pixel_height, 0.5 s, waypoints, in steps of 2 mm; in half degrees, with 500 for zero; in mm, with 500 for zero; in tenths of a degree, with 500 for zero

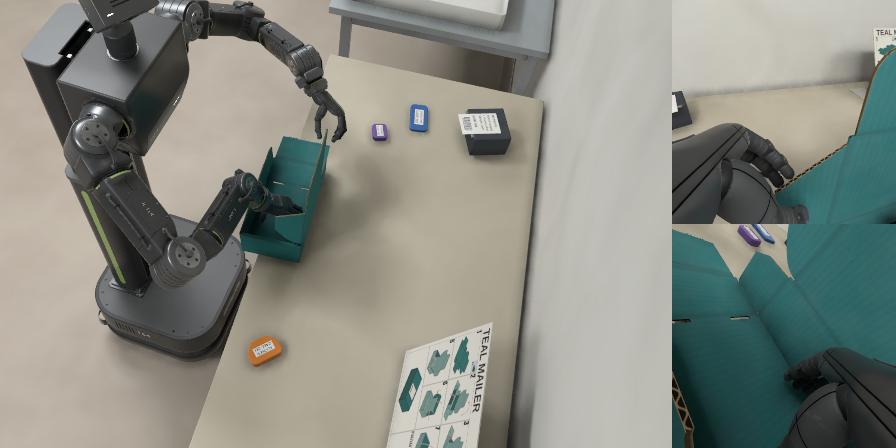R -63 1544 1002, 0 100 0, 97 0 23, 81, tips 12 -10 103, 18 88 105, 3 89 105, -11 90 102, -24 88 86. L 55 1388 1158, -15 76 -63, -98 -6 17, 25, tips 13 -21 104, 17 -59 105, 3 -59 105, -10 -59 102, -23 -61 92. Base. Camera 2373, 5 84 54, 100 -6 0

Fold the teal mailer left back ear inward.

R279216415500500500499t500500500i500501500r500501500l500500500 L325140488500500500491t500499500i500502500m500503500r500502500l500501500 B500500500
